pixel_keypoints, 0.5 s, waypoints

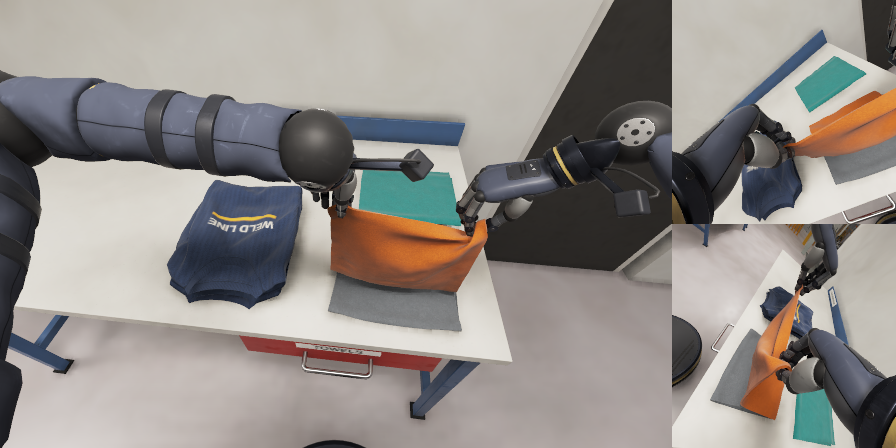R 239 8 517, -5 65 76, -97 -22 12, 0, tips 16 44 122, 21 58 125, 4 55 123, -13 53 122, -28 55 109. L 10 -31 511, 1 62 79, -12 78 -61, 0, tips 16 -37 126, 25 -52 126, 5 -51 126, -13 -47 122, -27 -49 109. Base. Head 6 49. Camera 1479, 0 -66 -75

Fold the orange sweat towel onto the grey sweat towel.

R671474514643550511631544513t502516493i499487495m501497499l500500500 L503434513502518511503504510t502469486i494518492m500508495r500500500l500500500 B500500500 E500500
